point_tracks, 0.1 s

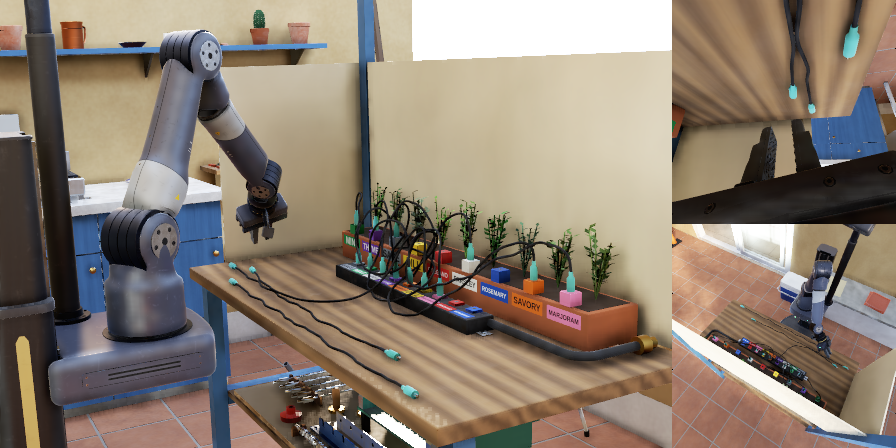R -182 29 2016, -11 57 81, -88 33 -35, 20. Base. Camera 505, -4 -98 -19
0: (261.2, 205.5, 1.919)
1: (266.8, 232.1, 2.023)
2: (251.7, 237.7, 2.009)
base: (0.000, 0.000, 0.000)

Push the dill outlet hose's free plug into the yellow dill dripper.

0: (261.0, 216.9, 1.942)
1: (264.4, 244.0, 2.045)
2: (248.6, 247.3, 2.032)
